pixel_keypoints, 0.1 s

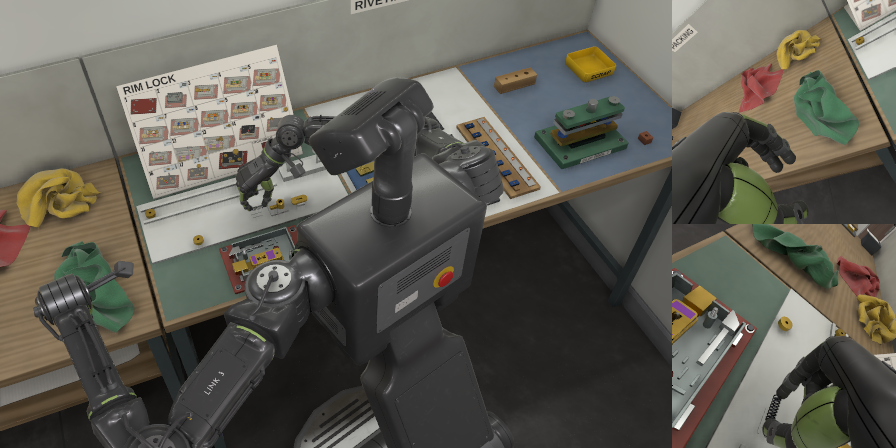R -198 -48 1734, -1 65 76, -93 27 -24, 13, tips 15 27 125, 15 64 126, 7 45 63, -10 43 56, -22 41 51. L -457 170 1271, 3 64 77, 60 60 -53, 36, tips 15 -21 125, 24 -72 126, 6 -72 126, -10 -40 66, -22 -39 60. Base. Camera 2169, -2 -65 -76

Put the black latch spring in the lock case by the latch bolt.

R422433482428483481421486483t501510498i501492498m500500500r500500500l500500500 L228581500257655499243620501i500500500m500500500r500500500l500500500 B500500500
